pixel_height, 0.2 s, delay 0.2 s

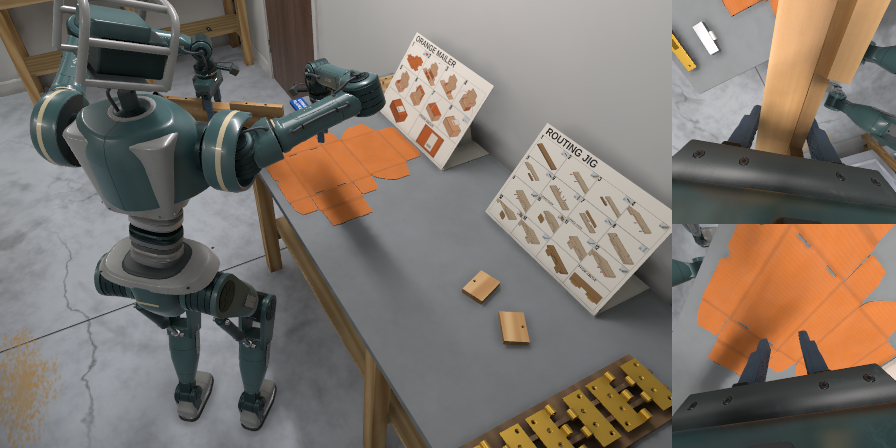R -62 917 1332, 1 100 0, 19 0 98, 40. L -403 885 1430, 1 100 0, -18 0 -98, 58. Base. Camera 1064, -2 70 72, 100 2 0

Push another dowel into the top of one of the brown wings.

R322133148 L214108181500500500460 B515502512
